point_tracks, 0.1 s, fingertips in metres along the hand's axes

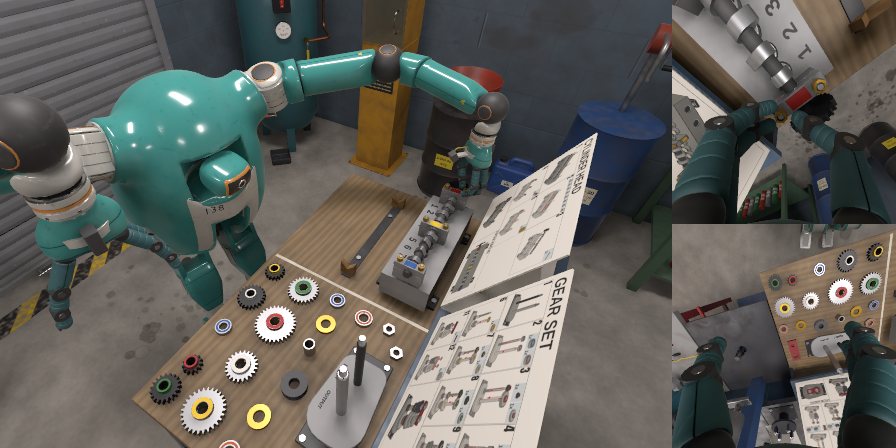R -294 84 519, -1 72 70, 70 -50 52, 126, tips 0 -75 146, 12 74 147, -12 74 147. L 357 -99 1042, -2 72 69, -26 -67 69, 16, tips 0 17 145, 12 -16 147, -12 -16 146. Base. Camera 1629, 1 -72 -70
0: (78.6, 221.0, 0.435)
1: (62.6, 317.7, 0.482)
2: (168.8, 255.1, 0.557)
3 thumb: (0.000, -0.075, 0.146)
4 index: (0.012, 0.074, 0.147)
5 middle: (-0.012, 0.074, 0.147)
10: (477.3, 149.4, 0.959)
11: (461.9, 183.0, 1.055)
12: (468.4, 190.9, 1.030)
13 thumb: (0.000, 0.017, 0.145)
14 index: (0.012, -0.016, 0.147)
15 middle: (-0.012, -0.016, 0.146)
base: (0.000, 0.000, 0.000)

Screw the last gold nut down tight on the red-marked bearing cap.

0: (78.4, 220.5, 0.435)
1: (62.5, 317.4, 0.481)
2: (168.7, 254.7, 0.557)
10: (477.3, 149.1, 0.959)
11: (461.9, 182.7, 1.055)
12: (468.5, 190.6, 1.030)
